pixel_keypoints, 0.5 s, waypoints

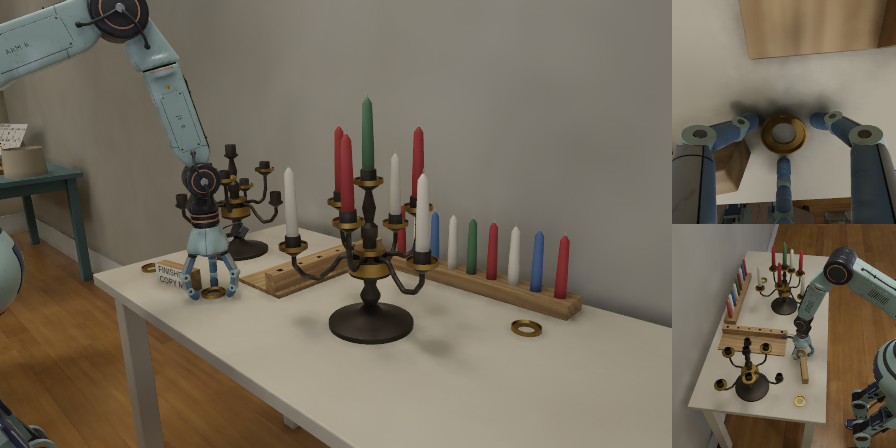R -277 146 1158, 4 96 26, 16 25 -95, 66, tips 0 -41 147, 36 20 146, -36 20 146. Base. Camera 1172, -3 -96 -26

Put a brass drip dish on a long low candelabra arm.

R371520500378587495376605506t500509500i493497500m506497501
